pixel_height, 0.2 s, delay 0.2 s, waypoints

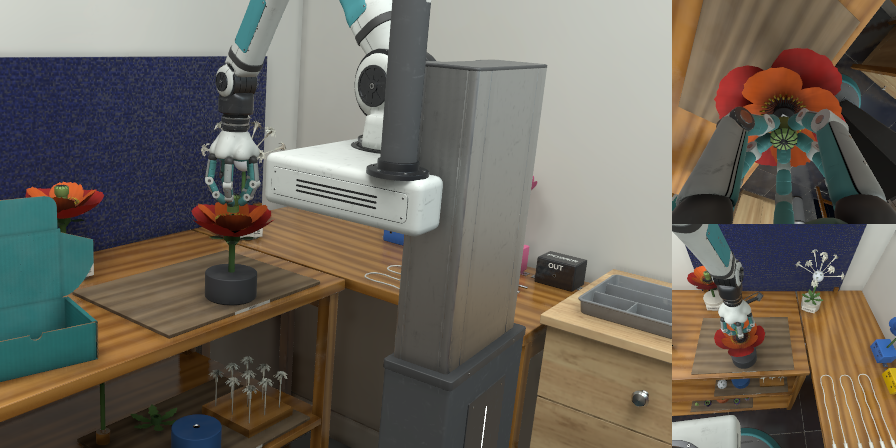R -199 402 1629, 0 100 0, 50 0 -87, 26, tips 0 -22 146, 21 -7 146, 12 17 146, -12 16 146, -20 -7 146. Camera 641, 2 26 96, 100 -6 0

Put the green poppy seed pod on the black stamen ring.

R232201231500500500485t500508496i487505493m492489493r508489493l513505493
